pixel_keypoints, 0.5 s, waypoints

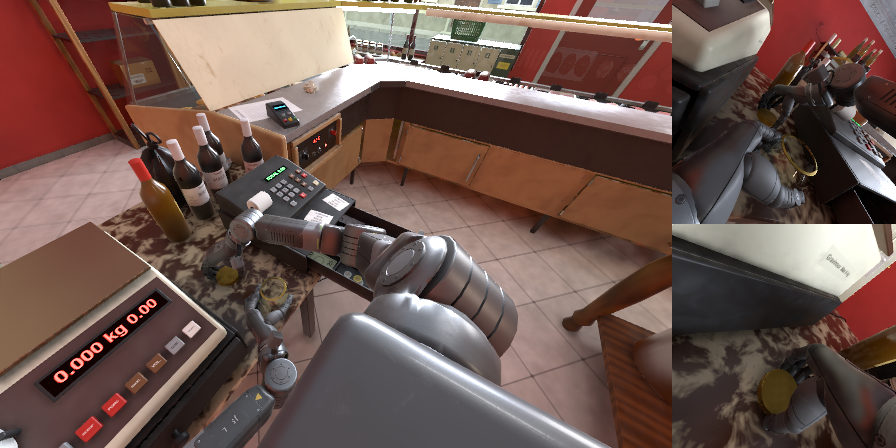R -338 156 752, -4 70 72, -99 6 -12, 66, tips 15 2 125, 21 84 125, 4 82 125, -12 77 121, -27 82 111. L -169 195 671, 24 -49 84, 96 22 -15, 75, tips 15 -4 125, 21 -97 127, 4 -90 125, -12 -92 122, -28 -93 108. Camera 673, 4 -70 -71

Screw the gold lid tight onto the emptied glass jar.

R376530473400566475377570476t503542493i499477497m501487498r500501500l499506498 L415661503451610504425599501t502463495i499515502m501514498r500501500l500500500
